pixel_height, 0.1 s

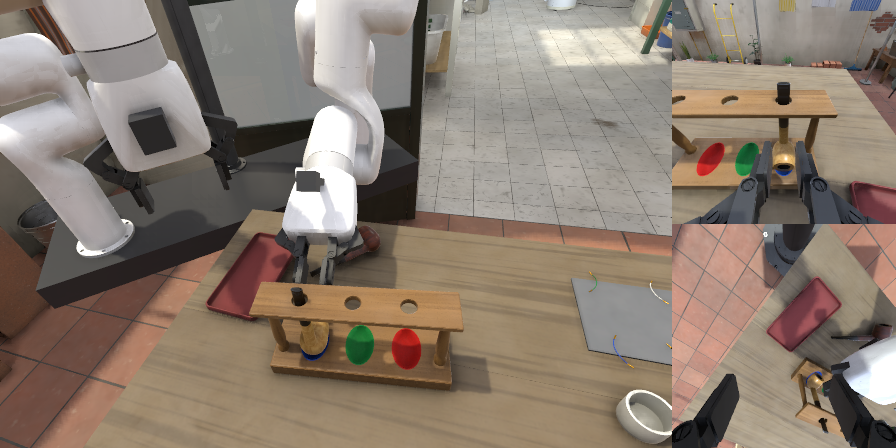R -221 247 375, 0 100 0, 92 0 40, 89. L -66 358 317, -14 33 -93, -99 0 15, 25. Camera 462, -7 66 75, 99 10 0

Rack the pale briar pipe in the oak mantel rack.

R186188215 L312288091500500500500
